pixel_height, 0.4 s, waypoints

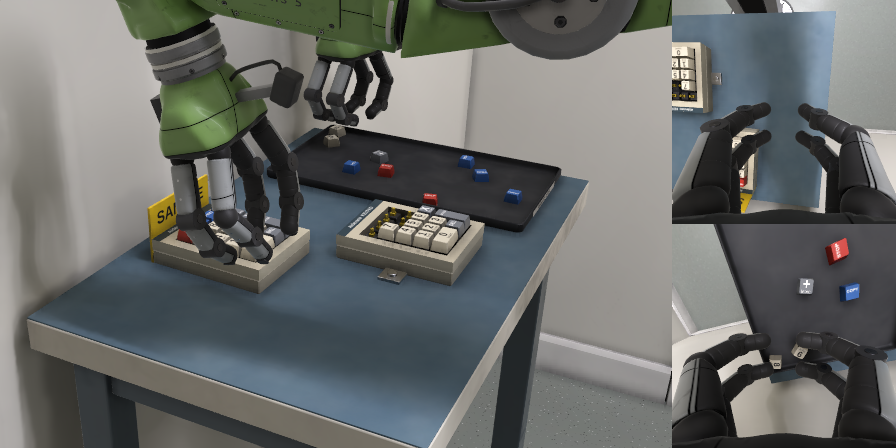R 30 416 1157, 4 100 -4, -61 -1 -79, 24, tips 18 -20 130, 18 20 131, -18 20 130, -18 -20 131. L -60 351 686, 32 95 -4, -42 10 -90, 30, tips 18 23 146, 18 -23 147, -18 -23 147, -18 23 147. Base. Camera 452, 1 44 90, 100 -2 0

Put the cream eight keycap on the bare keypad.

R347125021501500501499t500501499i500499499m500500500r500500500 L255234101500500500499t500500500i500500500m500500500r500500500 B500500500
